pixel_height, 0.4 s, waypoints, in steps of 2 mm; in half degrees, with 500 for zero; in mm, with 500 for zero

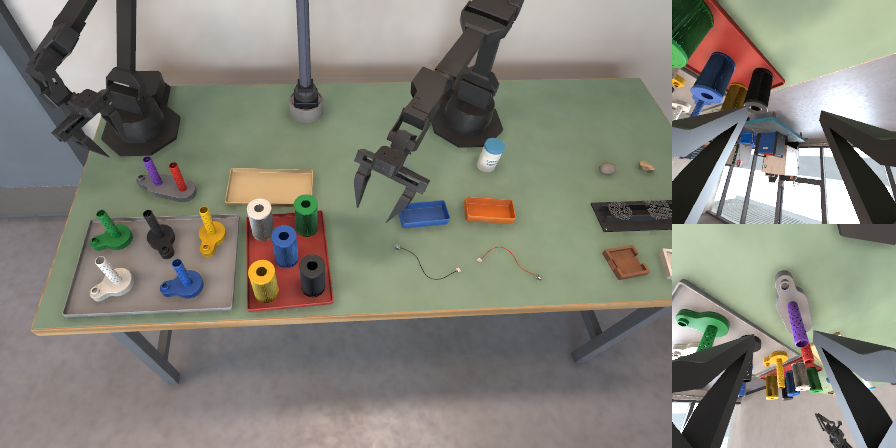R -498 778 726, 44 88 -18, 51 -8 85, 53. L 97 739 524, -35 78 -52, 87 5 -50, 66. Camera 1725, 2 83 55, 100 -3 0

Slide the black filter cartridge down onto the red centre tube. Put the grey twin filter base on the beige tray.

R124157443487469486500 L329232475483515506500
